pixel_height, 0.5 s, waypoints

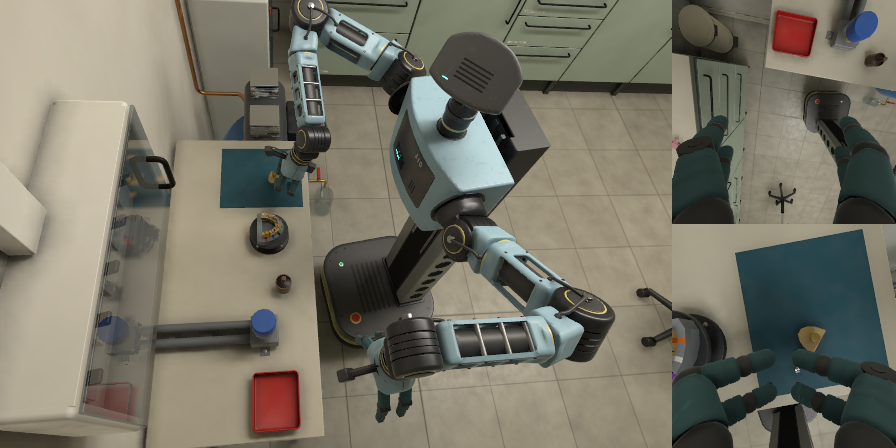R -31 1070 691, -34 94 3, 9 0 100, 13, tips 19 -15 109, 19 15 109, -19 14 109, -19 -15 109. L 170 794 125, 0 100 0, -24 0 97, 112, tips 19 66 131, 19 -66 131, -19 -66 131, -19 66 131. Base. Camera 1133, 10 88 46, 99 -12 0

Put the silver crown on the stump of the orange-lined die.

R284181028501504500501i500500500m500500500r500500500 L379374338500500500500 B500500500
